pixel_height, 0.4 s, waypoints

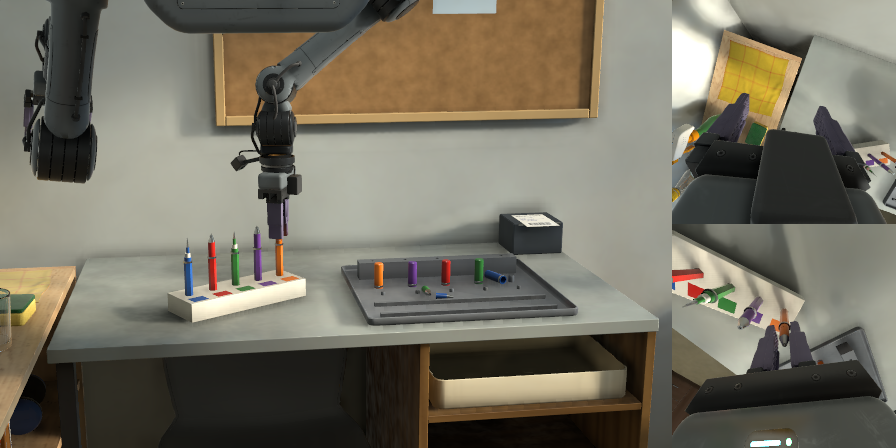R -116 450 1861, 0 100 0, 27 0 96, 20. L -547 253 1868, -24 90 37, 94 12 30, 94. Base. Camera 579, 0 23 97, 100 0 0

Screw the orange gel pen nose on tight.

R278230129500439500500 L055132326500500500500 B500500500
